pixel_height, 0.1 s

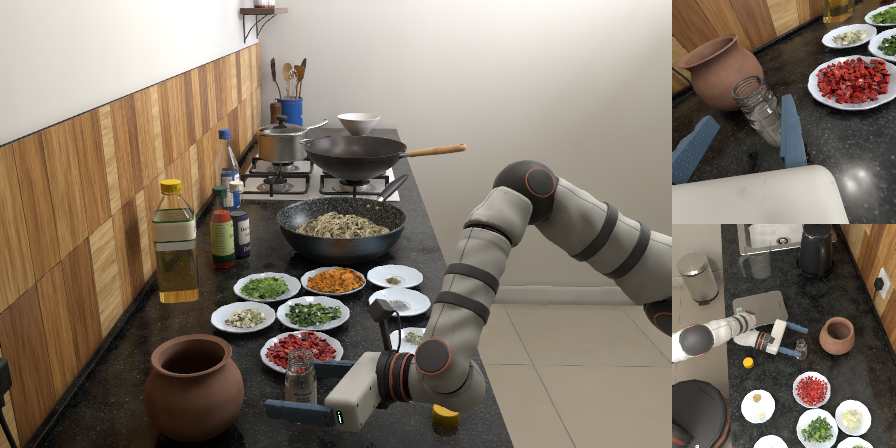R -31 488 761, -88 21 43, 44 0 90, 95. Camera 550, 0 33 94, 100 0 0

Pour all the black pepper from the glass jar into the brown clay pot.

R332356090497500495501
